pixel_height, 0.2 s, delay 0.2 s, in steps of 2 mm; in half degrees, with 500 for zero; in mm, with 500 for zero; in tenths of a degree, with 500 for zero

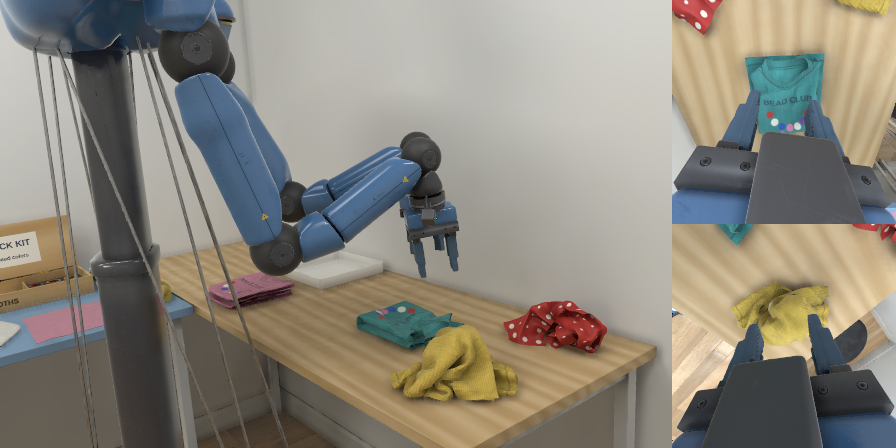R 177 347 1191, 12 99 9, 99 -12 3, 53. L 182 352 1371, 5 99 -11, -93 0 -37, 53. Base. Camera 1368, -1 20 98, 100 7 0

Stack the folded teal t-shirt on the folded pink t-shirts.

R425271502506525505500 L429252499505531502500 B500500500
